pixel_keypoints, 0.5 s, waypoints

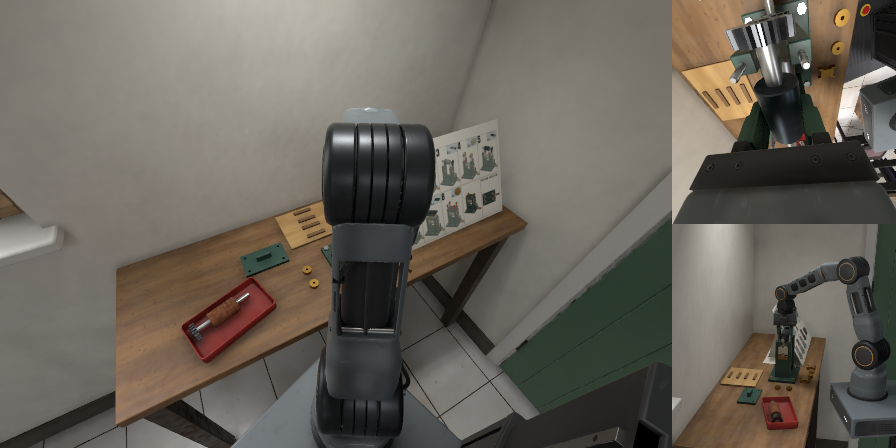R 50 -41 725, 0 70 71, 45 64 -63, 39. Base. Head -45 46. Camera 1443, 0 -70 -72

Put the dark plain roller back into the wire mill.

R521421515517476497521484531 B500500500
